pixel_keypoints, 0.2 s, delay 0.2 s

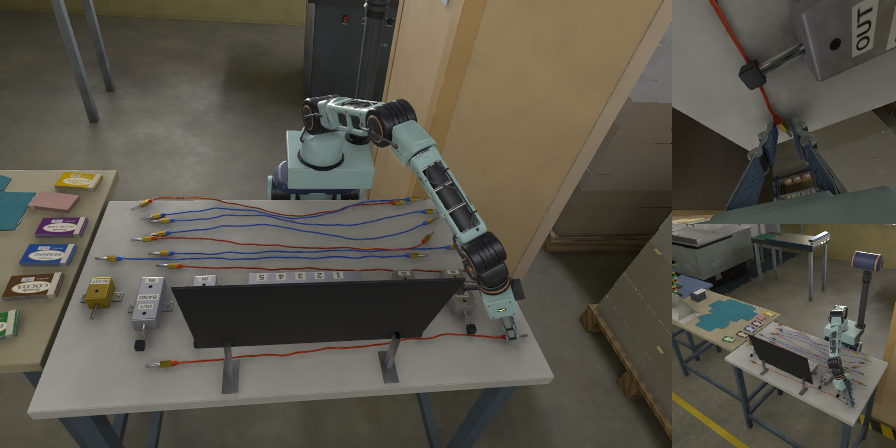R 411 250 1045, 43 69 58, 9 -67 73, 24. Base. Camera 1809, 9 -73 -68

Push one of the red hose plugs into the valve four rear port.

R664604481681671470673628495
